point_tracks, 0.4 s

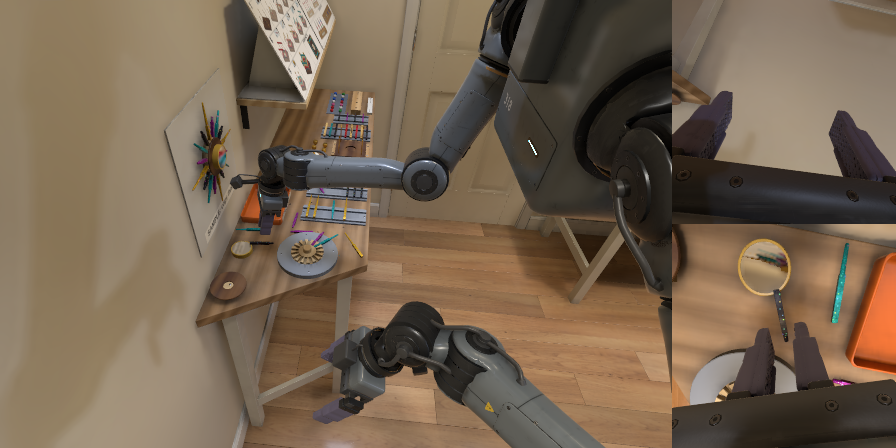R -196 7 1074, -24 76 60, -27 -65 71, 22. L -14 269 657, -58 57 58, -9 66 -75, 94. Base. Camera 794, 3 -75 -67
0: (269.9, 190.1, 1.002)
1: (264.8, 230.7, 1.059)
2: (262.7, 220.8, 1.089)
10: (372.3, 356.6, 0.587)
11: (322.6, 418.4, 0.614)
12: (330.1, 352.6, 0.699)
base: (0.000, 0.000, 0.000)

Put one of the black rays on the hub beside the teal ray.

0: (272.6, 204.2, 1.031)
1: (267.6, 243.0, 1.088)
2: (265.4, 233.0, 1.118)
10: (372.4, 356.7, 0.587)
11: (322.7, 418.5, 0.614)
12: (330.2, 352.7, 0.699)
